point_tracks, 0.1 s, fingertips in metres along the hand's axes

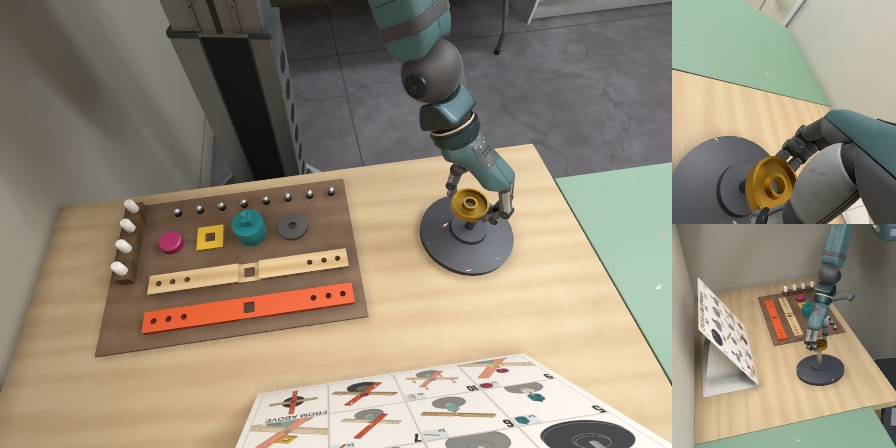R 227 -37 592, 5 51 86, 77 53 -36, 53, tips 15 11 125, 22 78 125, 4 78 126. Base. Camera 605, -5 -51 -86
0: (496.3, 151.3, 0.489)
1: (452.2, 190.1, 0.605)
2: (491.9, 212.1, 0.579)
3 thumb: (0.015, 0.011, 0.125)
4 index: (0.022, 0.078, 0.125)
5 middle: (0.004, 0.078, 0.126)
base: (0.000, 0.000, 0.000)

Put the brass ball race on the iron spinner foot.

0: (508.3, 150.7, 0.488)
1: (465.8, 192.4, 0.601)
2: (498.3, 209.6, 0.580)
3 thumb: (0.016, 0.028, 0.123)
4 index: (0.021, 0.066, 0.123)
5 middle: (0.004, 0.071, 0.124)
